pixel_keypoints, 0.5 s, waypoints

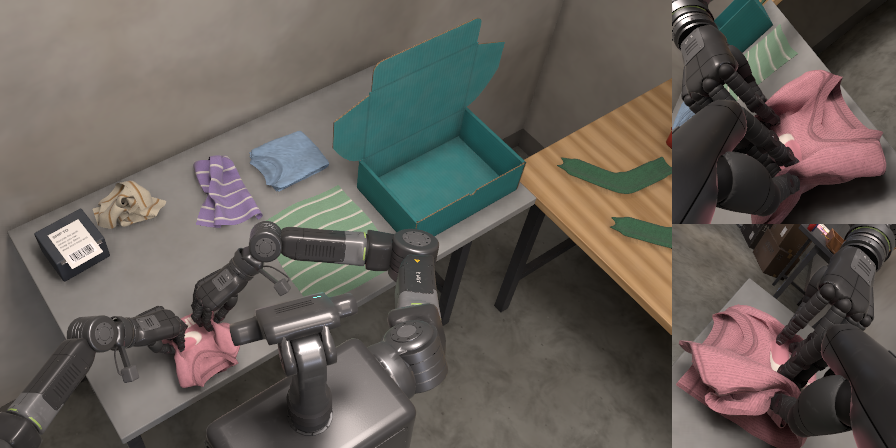R -260 210 1706, -22 69 69, -79 29 -54, 1, tips 15 43 123, 21 59 126, 4 59 125, -13 52 122, -28 54 110. L -334 257 1669, 13 51 85, -81 55 -20, 0, tips 14 -39 124, 21 -54 127, 1 -54 125, -13 -48 122, -28 -49 110. Base. Camera 1560, 3 -60 -80

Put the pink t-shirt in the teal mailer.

R382584496379634496373639498t507539474i499473487m500487494r500500500l500500500 L320639497334677497340671496t508456473i497530485m504513493r500501500l500500500 B500500500
